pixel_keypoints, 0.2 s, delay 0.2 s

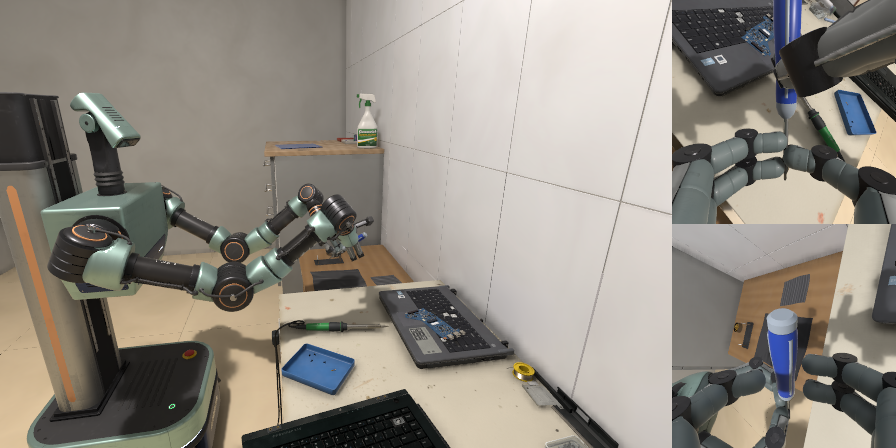R 47 64 1081, 17 39 90, 38 82 -43, 28, tips 0 -23 129, 12 22 131, -12 22 131. L 2 98 1098, 38 83 -42, -57 -15 -81, 0, tips 0 8 129, 12 -6 130, -12 -7 130. Camera 575, -1 -95 -30

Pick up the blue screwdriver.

R496507470497519475504544471t500500500i500500500m500500500 L486498500497546506503543495t500487489i500512492m500513492
